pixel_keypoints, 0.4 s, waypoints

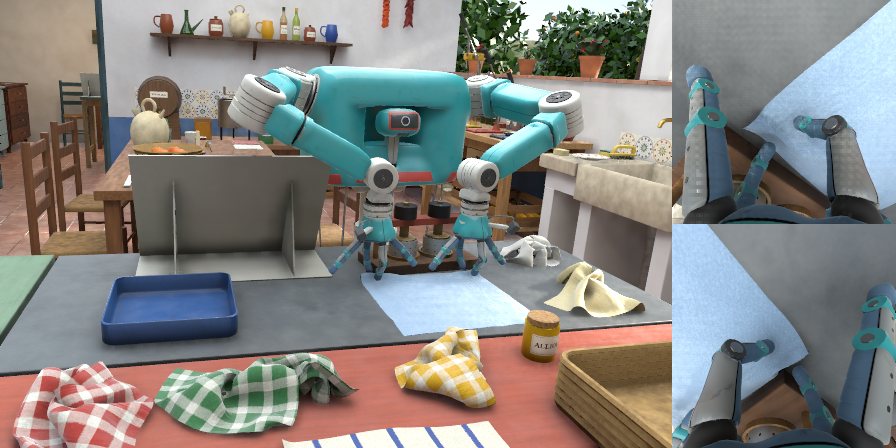R 82 104 1259, -4 96 27, -34 -27 90, 33, tips 0 -23 123, 96 0 109, 0 23 123, -96 0 108. L 303 99 1310, -3 96 26, 34 26 -90, 33, tips 0 23 123, 90 0 114, 0 -23 123, -94 0 110. Base. Camera 452, 4 -96 -26

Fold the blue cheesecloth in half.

R539475489539560492532550488i501500500m500500500r501500501 L641472494641554496630545492t500500500i504500496m500500500r497500497 B500500500
